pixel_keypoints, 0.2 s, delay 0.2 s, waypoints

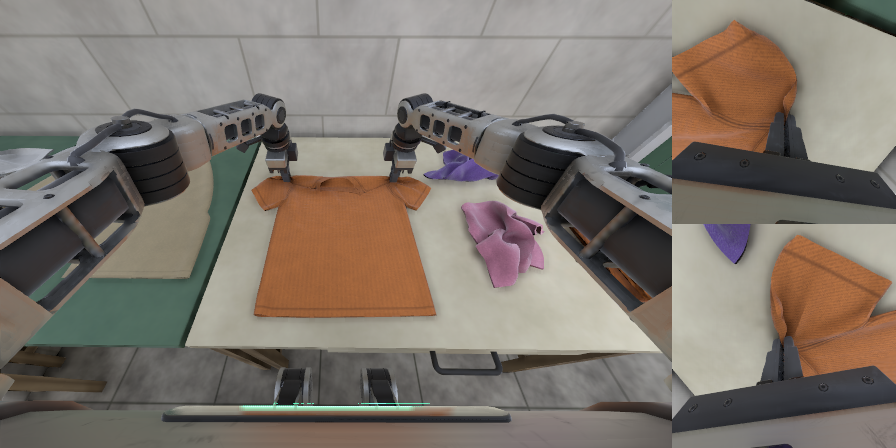R 171 -141 668, 0 50 87, 0 87 -50, 3. L -147 -142 669, 0 49 87, 1 -87 49, 3. Base. Head 0 52. Camera 1242, 0 -62 -79

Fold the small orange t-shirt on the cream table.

R568380505557425501558430508 L440379506450424502449429509 B499500500 E499500
